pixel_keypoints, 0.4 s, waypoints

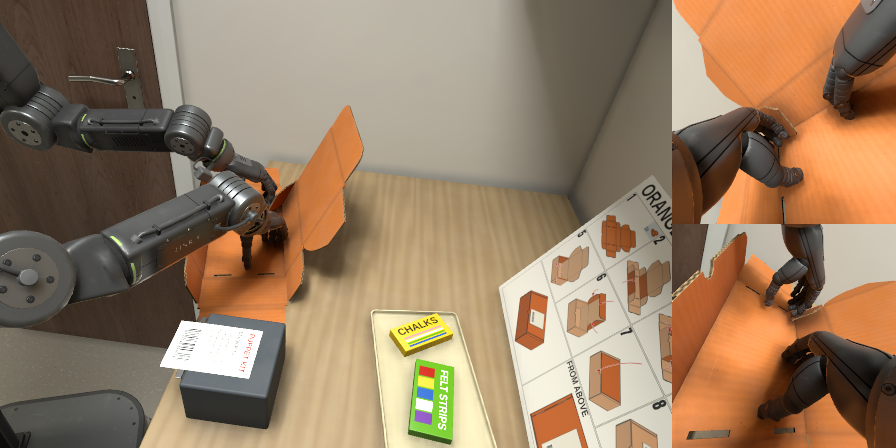R -144 48 878, -6 79 61, 31 -56 77, 67, tips 14 -1 105, 18 79 106, 4 79 105, -11 81 102, -23 82 89. L -166 -40 965, -1 78 63, -94 21 -27, 42, tips 12 -13 105, 18 -70 106, 3 -65 105, -11 -66 102, -23 -68 91. Base. Camera 1442, 7 -79 -60

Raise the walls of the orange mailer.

R419464506410567502433523507t499501500i500501500m500501501r500500500l500500500 L376345458380432468408422457t500500499i500503499m500500500r500500500 B500500500
